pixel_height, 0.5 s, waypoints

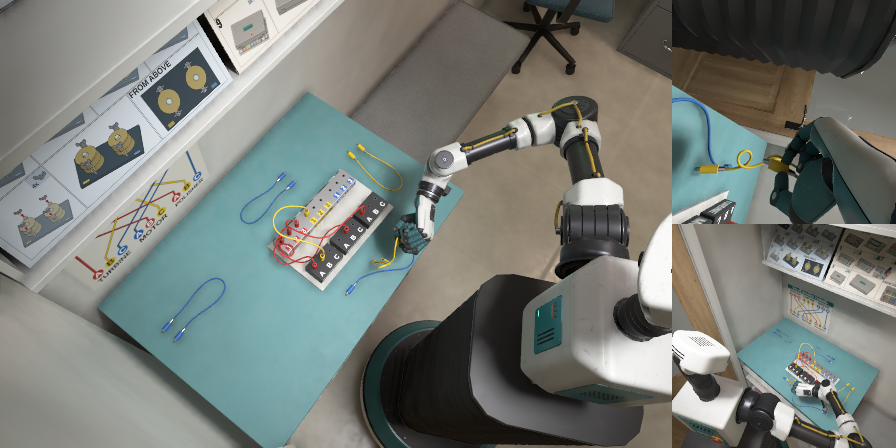R 212 1141 456, -77 51 -38, 40 -7 -91, 2, tips 18 33 107, 19 56 108, 7 44 66, -10 42 59, -21 41 53. Base. Camera 1272, 5 91 41, 100 -5 0

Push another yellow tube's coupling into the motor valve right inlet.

R383229091500524499498t500503499i501496498m500500500r500500500l500500500 B500500500
